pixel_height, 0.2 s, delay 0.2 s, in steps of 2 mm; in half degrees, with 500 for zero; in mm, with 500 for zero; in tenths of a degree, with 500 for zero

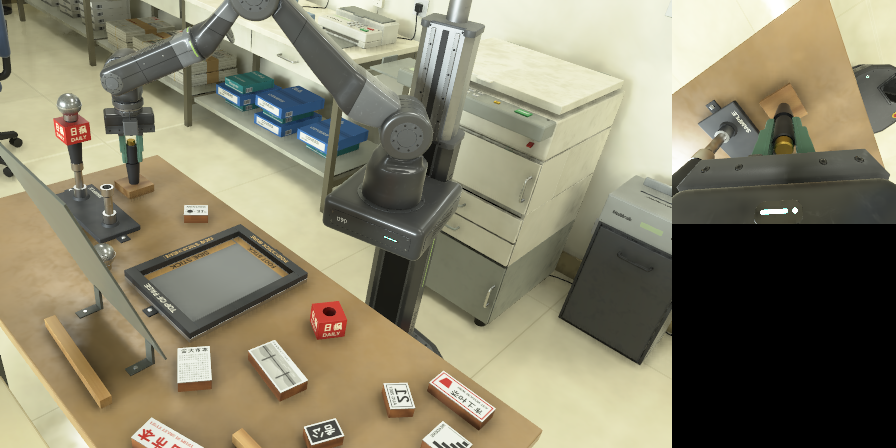R -420 715 1321, 0 100 0, 94 0 35, 24. Base. Camera 1609, 6 54 84, 99 -12 0

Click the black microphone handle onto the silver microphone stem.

R130145462500498500476 B500500500
